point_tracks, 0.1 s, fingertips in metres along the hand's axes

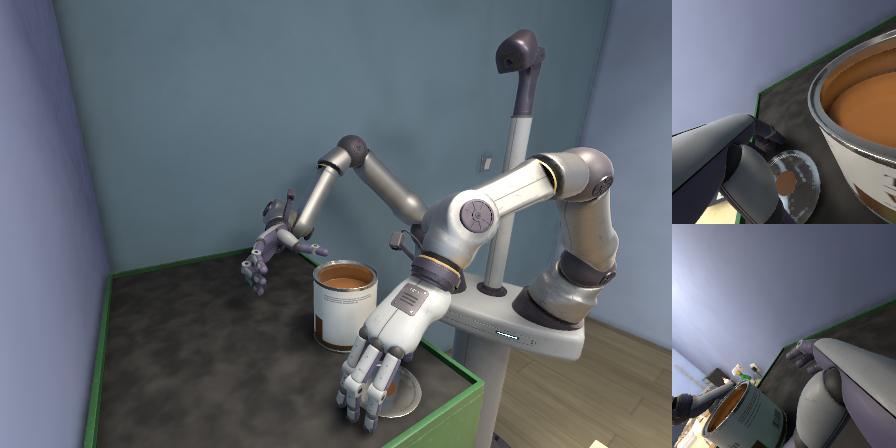R -75 79 606, 70 42 -57, -69 20 -70, 106, tips 16 -27 126, 30 130 128, 6 131 128, -19 131 125. L 61 215 432, -9 94 33, 71 -17 68, 106, tips 17 17 132, 29 -116 137, 6 -119 136, -17 -114 134. Camera 343, 1 -96 -29
0: (261.7, 236.1, 0.674)
1: (319.7, 254.6, 0.649)
2: (269.6, 273.5, 0.562)
3 thumb: (0.016, -0.027, 0.126)
4 index: (0.030, 0.130, 0.128)
5 middle: (0.006, 0.131, 0.128)
6 ring: (-0.019, 0.131, 0.125)
10: (391.7, 303.4, 0.392)
11: (404.2, 356.0, 0.475)
12: (348.4, 402.5, 0.389)
13 thumb: (0.017, 0.017, 0.132)
14 index: (0.029, -0.116, 0.137)
15 middle: (0.006, -0.119, 0.136)
16 ring: (-0.017, -0.114, 0.134)

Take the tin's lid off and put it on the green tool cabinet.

0: (261.7, 236.1, 0.674)
1: (319.6, 254.6, 0.649)
2: (269.7, 273.5, 0.562)
3 thumb: (0.016, -0.028, 0.126)
5 middle: (0.005, 0.130, 0.128)
10: (391.7, 303.2, 0.392)
11: (404.1, 355.8, 0.474)
12: (348.4, 402.2, 0.389)
13 thumb: (0.017, 0.019, 0.131)
14 index: (0.029, -0.120, 0.135)
15 middle: (0.005, -0.123, 0.134)
16 ring: (-0.019, -0.121, 0.131)
